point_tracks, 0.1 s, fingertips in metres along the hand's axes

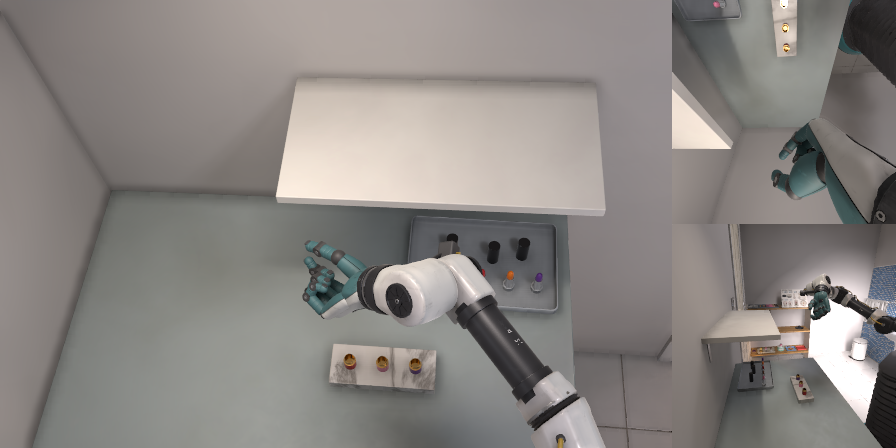R -35 48 1142, -71 -54 45, -9 71 70, 8, tips 15 30 124, 16 62 124, 6 43 74, -10 40 66, -21 39 59. Base. Camera 1438, -10 -52 -85
0: (371.3, 303.7, 1.088)
1: (311.8, 249.1, 1.132)
2: (310.5, 262.1, 1.152)
3 thumb: (0.015, 0.030, 0.124)
4 index: (0.016, 0.062, 0.124)
5 middle: (0.006, 0.043, 0.074)
6 ring: (-0.010, 0.040, 0.066)
7 little: (-0.021, 0.039, 0.059)
base: (0.000, 0.000, 0.000)

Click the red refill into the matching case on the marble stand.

0: (358.7, 310.0, 1.123)
1: (304.5, 253.7, 1.168)
2: (297.8, 267.3, 1.179)
3 thumb: (0.015, 0.027, 0.125)
4 index: (0.015, 0.067, 0.125)
5 middle: (0.006, 0.043, 0.075)
6 ring: (-0.010, 0.040, 0.067)
7 little: (-0.021, 0.040, 0.059)
